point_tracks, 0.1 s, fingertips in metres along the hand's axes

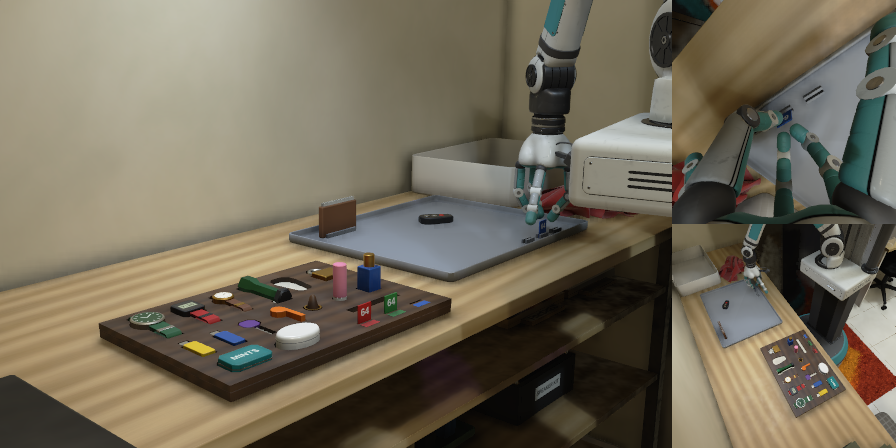R 384 -20 1523, 1 97 24, -74 -16 66, 16, tips 0 -16 146, 112 -37 129, 9 13 147, -10 13 147, -112 -36 129. Base. Camera 1179, -1 -97 -24
0: (546.0, 147.5, 1.494)
1: (551.5, 213.4, 1.511)
2: (533.8, 210.5, 1.535)
3 thumb: (0.000, -0.016, 0.146)
4 index: (0.112, -0.037, 0.129)
5 middle: (0.009, 0.013, 0.147)
6 ring: (-0.010, 0.013, 0.147)
7 little: (-0.112, -0.036, 0.129)
base: (0.000, 0.000, 0.000)

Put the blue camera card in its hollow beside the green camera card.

0: (545.8, 151.0, 1.495)
1: (551.3, 216.9, 1.513)
2: (533.6, 213.9, 1.536)
4 index: (0.113, -0.036, 0.129)
5 middle: (0.010, 0.013, 0.146)
7 little: (-0.112, -0.037, 0.129)
